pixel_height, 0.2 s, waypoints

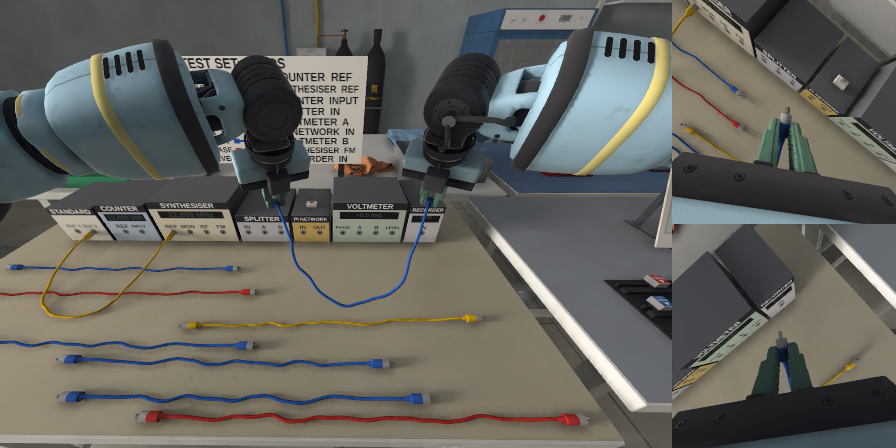R 185 236 399, 17 90 39, 89 3 -45, 13. L -119 238 398, -17 90 39, 90 -2 43, 13. Base. Head 0 37. Camera 445, 0 60 80, 100 0 0

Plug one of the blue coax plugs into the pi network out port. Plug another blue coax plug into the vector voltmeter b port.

R417198201502485506487 L287199199502515494487 B500500500 E501500
